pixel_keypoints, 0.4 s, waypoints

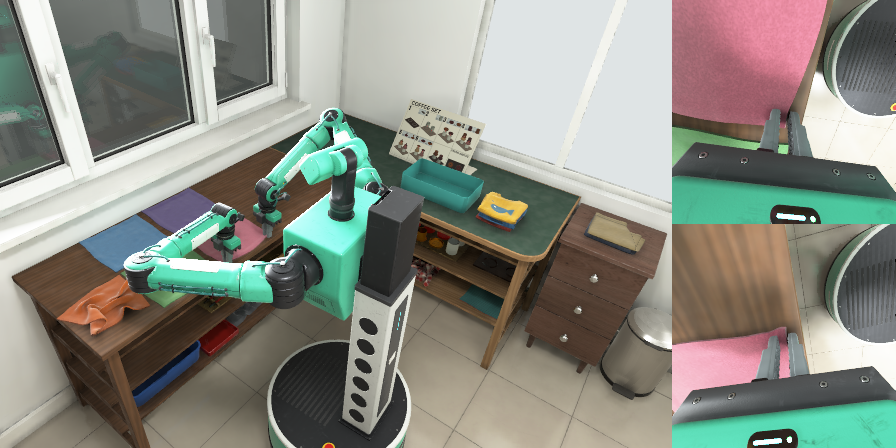R -275 37 1922, -9 79 61, 78 44 -45, 12. L -403 133 1781, -8 79 61, 78 43 -45, 11. Base. Camera 1963, 5 -80 -60

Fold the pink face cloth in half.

R430476503428511501432514504 L388515502392554504388550501 B500500500
